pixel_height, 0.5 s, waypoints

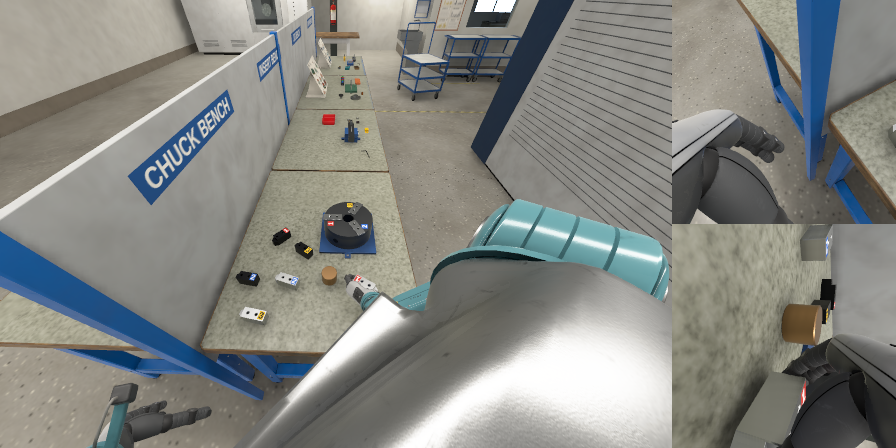R 99 707 369, 41 70 59, -83 2 55, 82, tips 16 0 124, 22 97 126, 4 97 125. L -276 514 30, 41 84 36, 91 -42 -6, 96, tips 15 12 123, 21 -106 124, 4 -106 125. Base. Head -45 47. Camera 743, 0 73 69, 100 0 0

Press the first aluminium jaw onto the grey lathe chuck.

R364288027501501500485t499518500i499488501m500495500 L179411229 B500500500 E501500
